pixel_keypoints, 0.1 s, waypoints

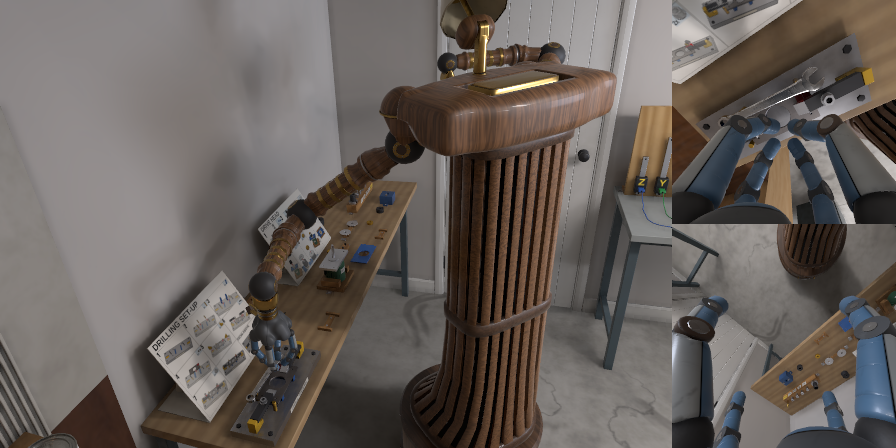R 477 -402 2131, 9 88 46, -94 -8 33, 195, tips 0 -110 179, 109 0 179, 0 109 179, -109 0 179. L -185 426 1539, 8 88 46, 4 -47 88, 23, tips 0 21 179, 21 0 179, 0 -21 179, -22 0 179. Base. Camera 1195, -8 -88 -46

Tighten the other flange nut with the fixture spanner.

R609318500634360500584359499 L438650512440689510446700513t500500500i500500500m500500500r500500500
